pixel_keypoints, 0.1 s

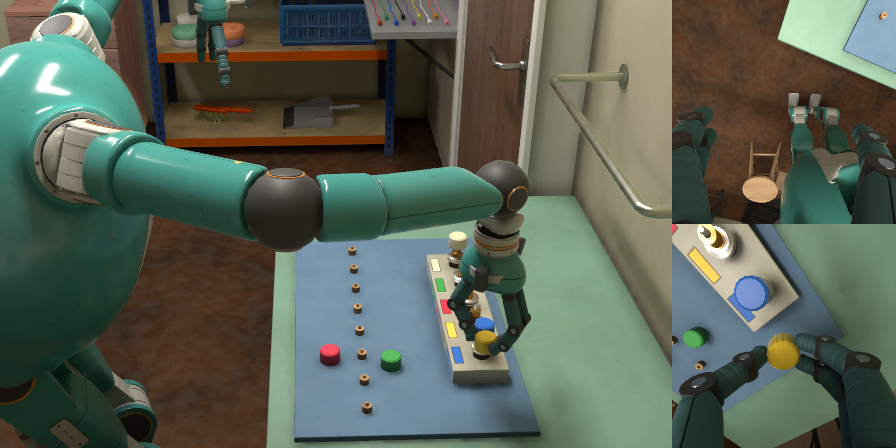R 212 158 1287, 0 87 49, 84 26 -47, 22, tips 0 -22 145, 12 17 146, -12 17 146. L -222 -291 1690, 0 87 49, 33 46 -82, 126, tips 0 75 145, 12 -74 147, -12 -74 147. Base. Camera 880, 0 -87 -49

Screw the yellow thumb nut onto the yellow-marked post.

R654530513638635508656641516t500517494i500487496m500488496 L375168500
